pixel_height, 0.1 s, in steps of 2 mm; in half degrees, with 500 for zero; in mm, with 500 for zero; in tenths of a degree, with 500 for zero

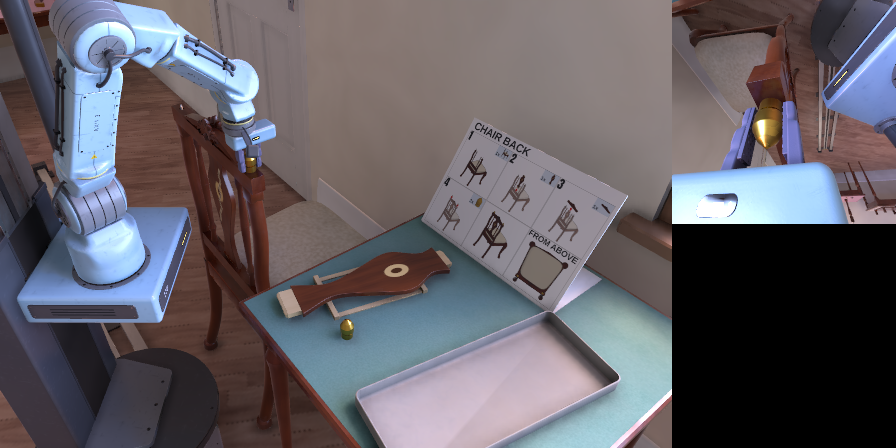R -207 663 1042, 1 100 -1, -80 0 -60, 28. Base. Camera 1645, 0 62 78, 100 0 0

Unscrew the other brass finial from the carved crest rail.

R245166490500444502472 B500500500
